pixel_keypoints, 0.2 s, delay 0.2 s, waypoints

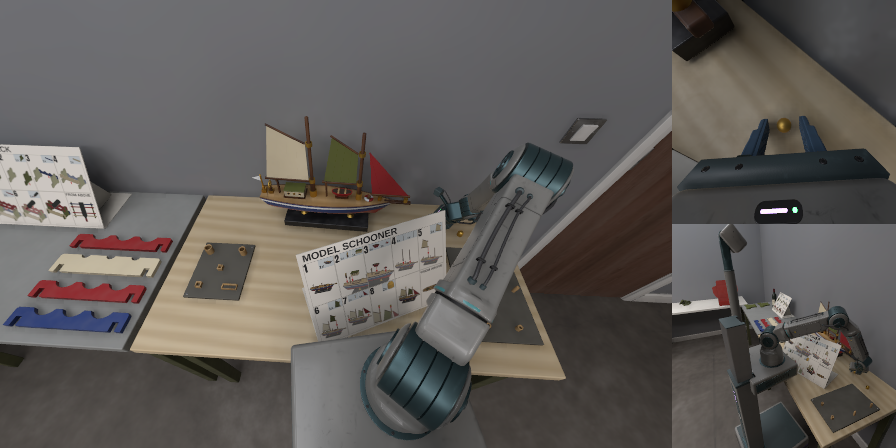R 329 -4 1009, -42 22 88, 68 -57 46, 43. Base. Head -7 51. Camera 800, 0 -63 -78

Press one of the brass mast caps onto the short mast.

R608486505580503508586492501 B500500500 E500499
